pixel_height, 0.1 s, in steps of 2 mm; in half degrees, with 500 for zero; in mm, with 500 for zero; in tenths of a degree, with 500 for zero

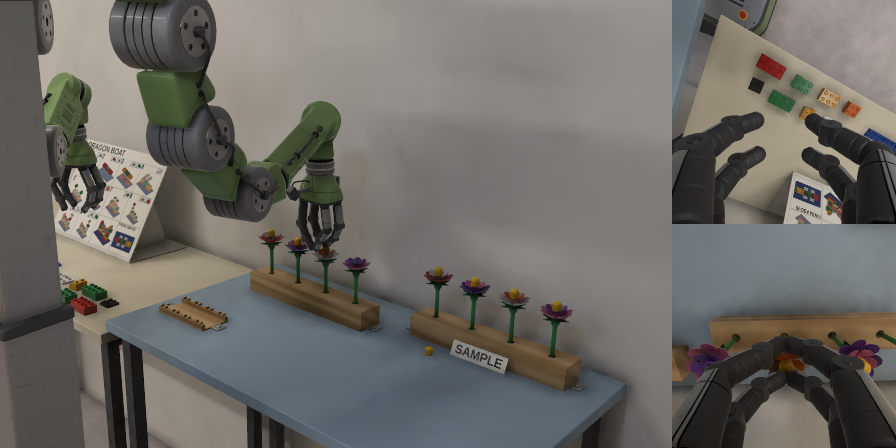R -26 509 1557, 1 100 2, -74 0 68, 0, tips 18 -5 147, 18 7 147, -18 9 146, -18 -5 146. L -585 477 1716, 0 100 0, -96 0 28, 36, tips 18 26 147, 18 -26 147, -18 -25 147, -18 26 147. Base. Camera 1453, 0 29 96, 100 -1 0

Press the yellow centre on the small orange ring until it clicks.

R319250463498500501501t500504498i500493497m500494498r500506498 L078203488t500500501i500500500m500500500r500500500 B500500500
